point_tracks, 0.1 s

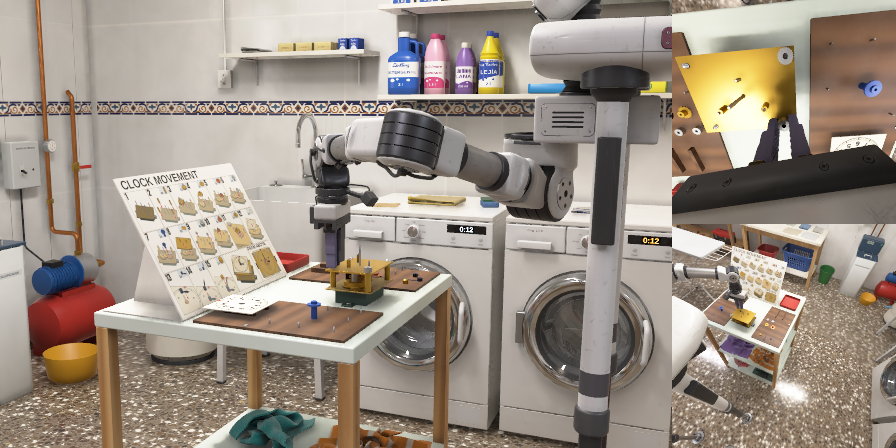R -6 75 1566, 1 99 16, -27 15 -95, 15. Base. Camera 403, 0 -99 -16
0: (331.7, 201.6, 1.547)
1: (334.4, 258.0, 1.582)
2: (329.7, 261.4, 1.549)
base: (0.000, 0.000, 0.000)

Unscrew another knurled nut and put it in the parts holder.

0: (331.7, 201.2, 1.546)
1: (330.8, 258.3, 1.575)
2: (333.3, 260.2, 1.556)
